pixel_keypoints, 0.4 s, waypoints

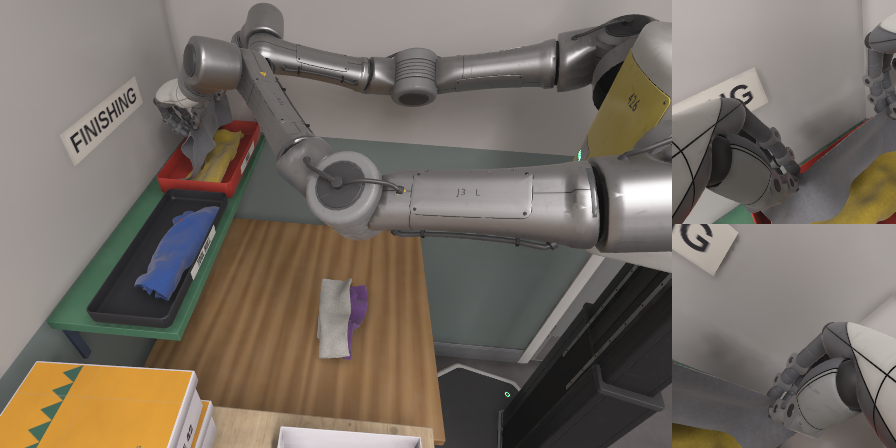R -302 -322 958, -24 62 75, -90 -44 7, 0, tips 18 45 134, 25 58 135, 7 60 136, -11 52 132. L -313 -216 836, -5 48 88, 94 33 -13, 0, tips 18 -47 133, 26 -61 136, 6 -59 135, -11 -54 131. Base. Camera 885, 4 -75 -66

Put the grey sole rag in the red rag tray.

R386258521396328519389325521t501516494i498491496m500494497 L354310526376374522368371523t501488495i498510496m500504498
